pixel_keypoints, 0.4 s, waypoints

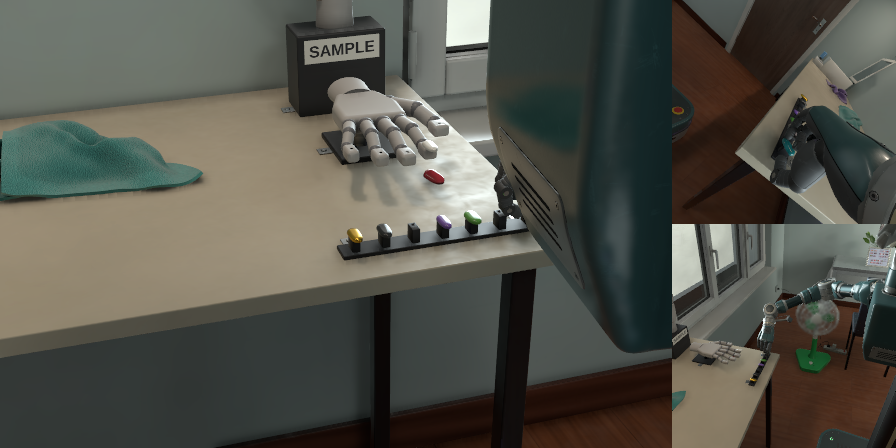R 216 -5 1141, -21 90 39, -88 0 -48, 15, tips 18 26 107, 18 68 108, 6 43 74, -10 40 66, -21 39 59. Base. Camera 534, -2 -89 -46

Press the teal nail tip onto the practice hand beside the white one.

R724343501703492500682492502t500500500i500499500m500500500r500500500l500500500 B500500500
